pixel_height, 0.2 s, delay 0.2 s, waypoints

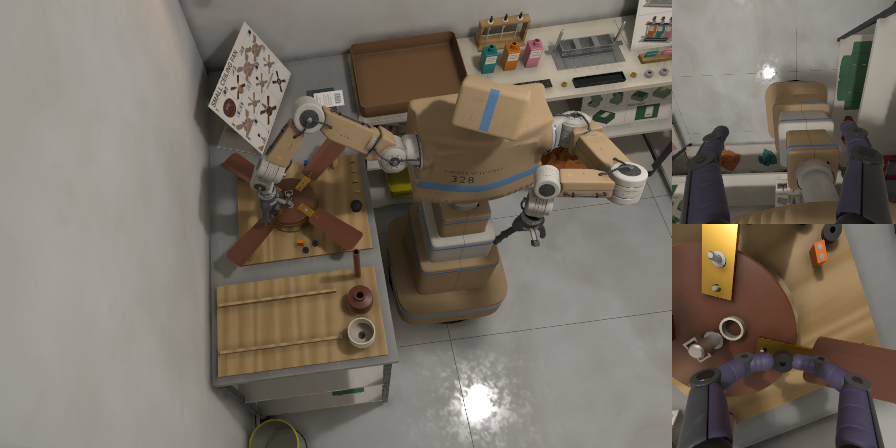R -324 1667 898, 0 100 0, -44 0 -90, 16, tips 0 -18 130, 0 15 130. L 482 1602 749, 0 100 0, -99 0 -11, 126, tips 0 75 146, 0 -74 147. Base. Camera 1754, -6 89 45, 100 7 0

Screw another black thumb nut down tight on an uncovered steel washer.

R273213088500608500485t500508496i500488494 L519237152500500500500 B500499500
